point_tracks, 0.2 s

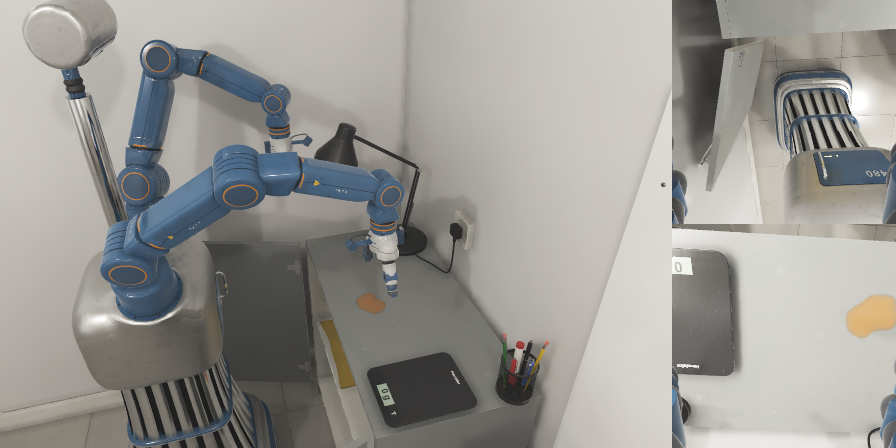R 110 109 1164, 4 85 53, -24 -51 83, 115, tips 0 -72 116, 15 70 117, -15 70 117. L -153 -150 1431, 4 85 53, 24 51 -82, 115, tips 0 72 116, 15 -70 117, -15 -70 117. Camera 1760, -4 -85 -53
0: (382.1, 226.5, 1.100)
1: (391.0, 286.5, 1.108)
2: (372.7, 253.1, 1.220)
3: (0.000, -0.072, 0.116)
4: (0.015, 0.070, 0.117)
5: (-0.015, 0.070, 0.117)
10: (278.8, 132.9, 1.367)
11: (286.5, 181.9, 1.376)
12: (279.3, 162.3, 1.487)
13: (0.000, 0.072, 0.116)
14: (0.015, -0.070, 0.117)
15: (-0.015, -0.070, 0.117)

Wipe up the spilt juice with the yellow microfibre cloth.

0: (377.6, 230.3, 1.103)
1: (385.3, 288.3, 1.117)
2: (369.9, 257.5, 1.218)
3: (0.000, -0.061, 0.116)
4: (0.015, 0.058, 0.117)
5: (-0.015, 0.058, 0.117)
10: (276.1, 130.9, 1.369)
11: (284.2, 178.6, 1.378)
12: (279.7, 162.2, 1.482)
13: (0.000, 0.060, 0.116)
14: (0.015, -0.058, 0.117)
15: (-0.015, -0.058, 0.117)
